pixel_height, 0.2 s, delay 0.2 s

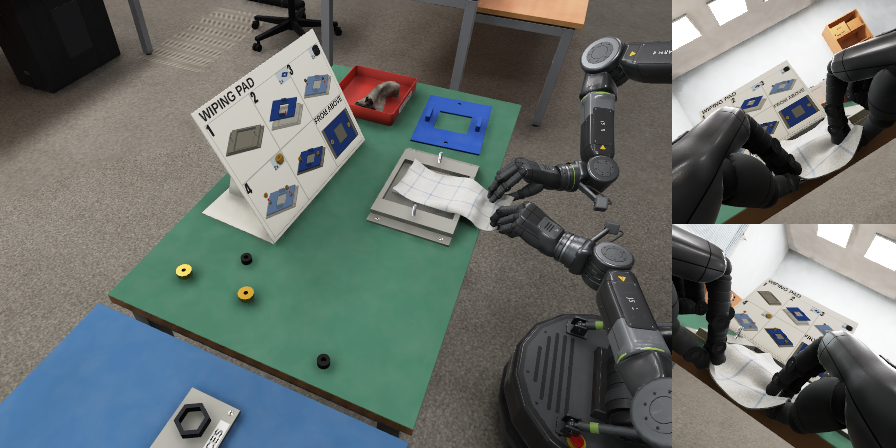R 364 706 792, -75 65 -6, -66 -75 7, 1, tips 16 36 126, 25 52 126, 7 52 127, -10 40 66, -21 39 59. L 349 702 706, -51 65 56, 53 75 -39, 0, tips 14 -39 125, 23 -49 125, 7 -50 126, -10 -43 56, -22 -42 51. Base. Camera 720, 0 71 71, 100 0 0

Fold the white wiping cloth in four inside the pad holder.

R496194021499501496499t501525492i497491496m498488494r500500497l501500497 L500219027498500497500t503480492i497509496m498508496r500501501l500500501 B500500500
